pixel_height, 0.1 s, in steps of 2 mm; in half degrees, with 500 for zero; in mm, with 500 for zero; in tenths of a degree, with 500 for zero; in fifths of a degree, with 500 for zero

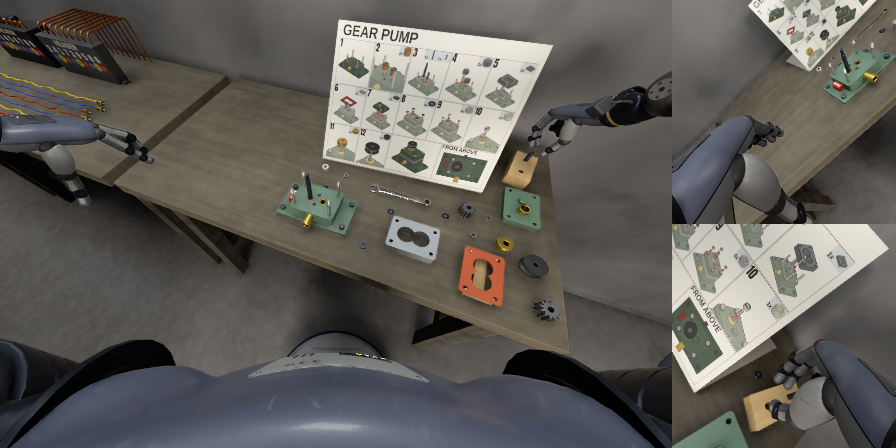R 516 404 479, 0 100 1, -18 -1 98, 20, tips 15 29 124, 23 64 125, 6 64 125, -10 41 66, -21 39 60. L -391 313 291, 0 100 0, -52 0 -86, 96, tips 15 12 123, 21 -106 124, 4 -106 125, -13 -107 122, -28 -104 102. Base. Head 1 58. Camera 1406, 0 85 52, 100 0 0

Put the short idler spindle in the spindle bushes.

R545139496500509499501t500500500i500500500m500500500r500500500l501500499 L116176546500500500500 B500500500
